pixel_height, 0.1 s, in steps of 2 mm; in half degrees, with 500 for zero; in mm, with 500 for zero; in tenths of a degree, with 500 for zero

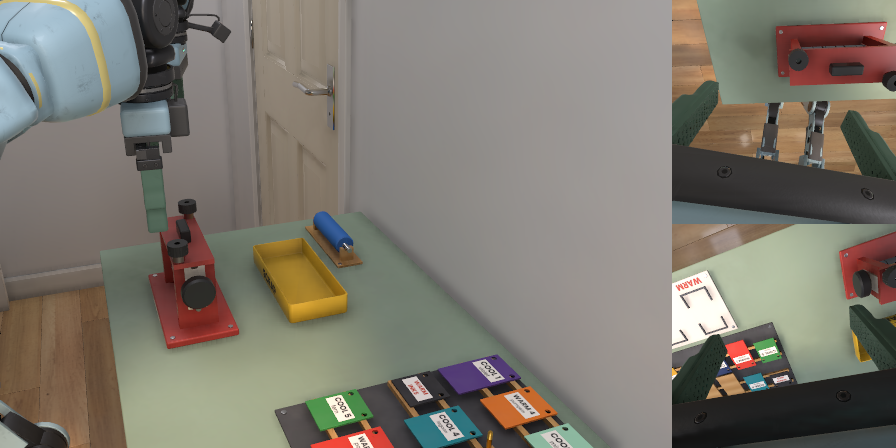R -208 292 718, 0 100 1, -27 -1 96, 110. L -261 288 1059, 0 100 0, 10 0 -100, 110. Base. Camera 1381, 0 41 91, 100 0 0

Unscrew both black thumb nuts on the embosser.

R155199543500504500460 L173118545500508500460 B500500500
